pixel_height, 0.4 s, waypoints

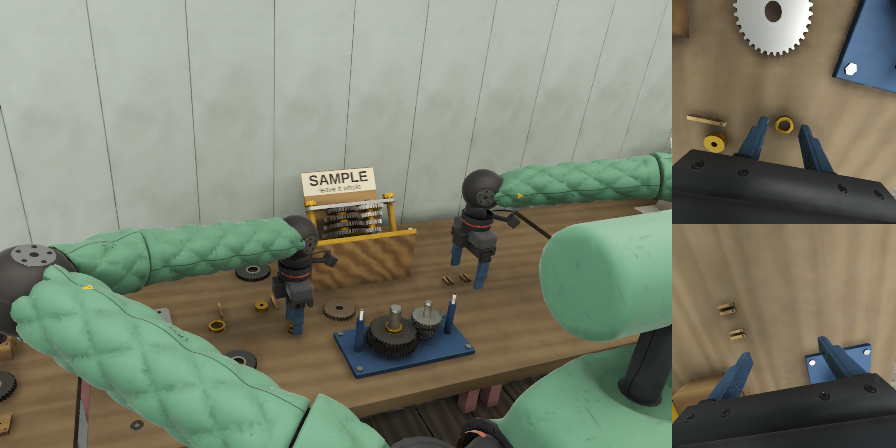R 341 676 1077, 0 100 0, 33 0 -94, 91. L -49 743 951, 0 100 0, 33 0 -94, 43. Base. Camera 768, 3 47 88, 100 -6 0

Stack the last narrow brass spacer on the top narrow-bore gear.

R466271092500500499500 L293325014501498500500 B500500500
